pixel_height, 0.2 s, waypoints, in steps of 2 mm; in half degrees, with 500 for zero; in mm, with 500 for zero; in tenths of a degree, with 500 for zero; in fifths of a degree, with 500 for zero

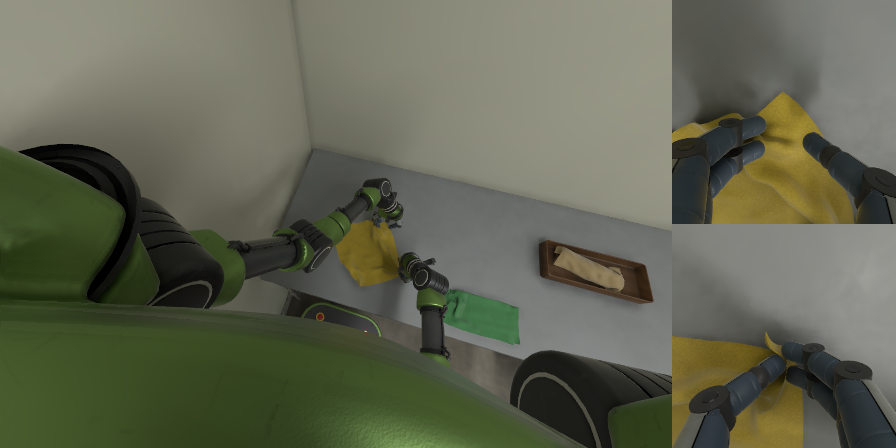R 255 931 223, 2 100 8, 30 7 -95, 0, tips 0 -7 146, 12 7 148, -12 8 147. L 200 920 413, 0 100 -1, 93 0 -36, 31, tips 0 25 146, 12 -24 147, -12 -23 147. Base. Head 18 66. Camera 1764, 0 91 41, 100 0 0

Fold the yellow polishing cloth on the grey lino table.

R402270417500500500501t500511495i500490496m500493497 L383225414501494499501t500500500i500500500m500500500
